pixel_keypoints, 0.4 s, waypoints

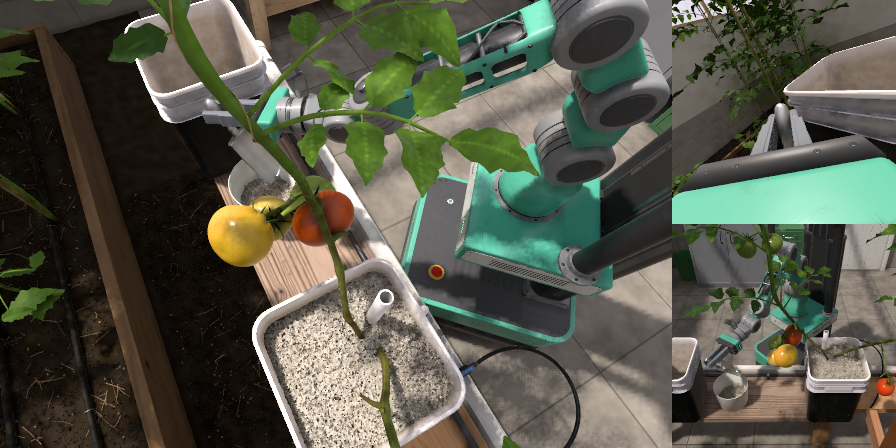R -239 -219 717, -97 -10 21, 21 -79 58, 22. Camera 886, 3 -42 -91

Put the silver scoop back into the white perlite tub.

R427376641378382656381375636
